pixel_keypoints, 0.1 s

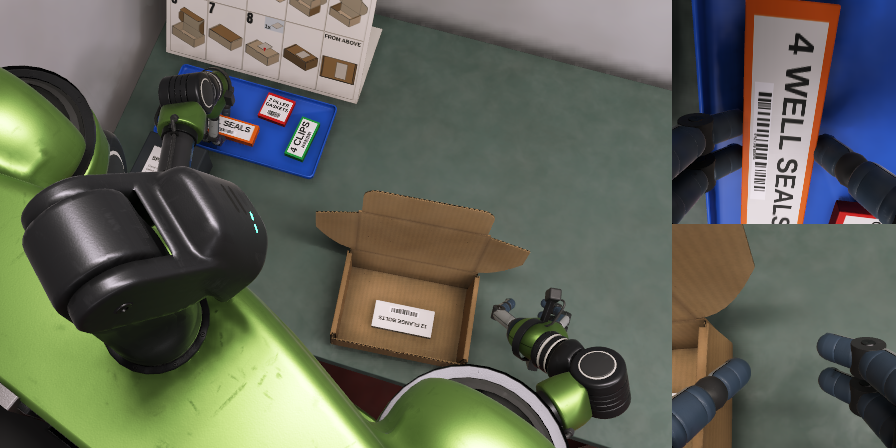R 317 140 1247, 11 -29 95, 98 18 -6, 40, tips 0 -29 145, 12 28 147, -12 28 147. L -229 -202 1506, 0 35 94, 31 -89 33, 37, tips 0 25 144, 12 -29 146, -12 -29 146. Base. Camera 2218, 0 -35 -94

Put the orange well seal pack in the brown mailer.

R700671500672620500705629500t500500500i500500500m500500500 L372287475386323475378349478t500489497i500510498m500510498 B500500500
